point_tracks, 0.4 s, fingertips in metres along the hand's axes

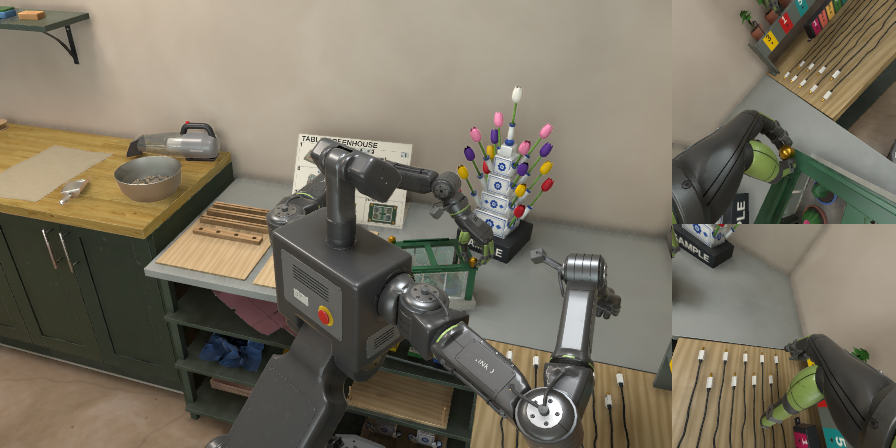R 524 209 1189, 1 85 53, 74 -36 57, 96, tips 15 -12 123, 21 106 124, 4 106 125, -13 107 122, -28 104 102. L 377 99 1531, 1 85 53, -84 -28 47, 17, tips 15 -31 124, 23 -62 125, 6 -64 126, -10 -40 60, -21 -39 55. Base. Camera 1065, -1 -85 -53
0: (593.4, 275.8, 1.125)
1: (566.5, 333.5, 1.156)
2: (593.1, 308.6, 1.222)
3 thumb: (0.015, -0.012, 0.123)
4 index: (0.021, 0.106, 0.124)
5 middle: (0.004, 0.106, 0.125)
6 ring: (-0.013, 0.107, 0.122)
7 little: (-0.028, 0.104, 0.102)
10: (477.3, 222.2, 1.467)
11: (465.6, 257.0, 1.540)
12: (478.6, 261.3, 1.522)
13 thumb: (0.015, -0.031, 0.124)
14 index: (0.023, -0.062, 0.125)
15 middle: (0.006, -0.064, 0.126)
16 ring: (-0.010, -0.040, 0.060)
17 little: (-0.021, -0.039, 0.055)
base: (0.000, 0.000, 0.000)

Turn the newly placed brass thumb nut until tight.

0: (593.4, 275.6, 1.126)
1: (566.4, 333.3, 1.156)
2: (593.1, 308.4, 1.222)
10: (477.8, 221.9, 1.468)
11: (470.6, 256.6, 1.540)
12: (474.1, 261.2, 1.522)
13 thumb: (0.016, -0.037, 0.122)
14 index: (0.023, -0.060, 0.124)
15 middle: (0.006, -0.061, 0.125)
16 ring: (-0.010, -0.041, 0.059)
17 little: (-0.021, -0.041, 0.053)
